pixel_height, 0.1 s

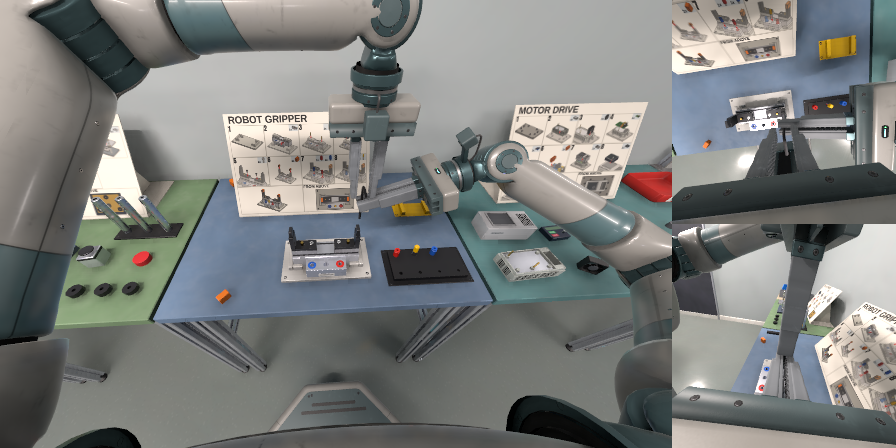R 56 318 349, -94 33 -6, -6 0 100, 5. L 53 282 348, -1 100 -2, 100 1 6, 26. Base. Camera 523, 0 74 67, 100 0 0

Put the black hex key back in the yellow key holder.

R362202205500500500495 L362182259 B500500500
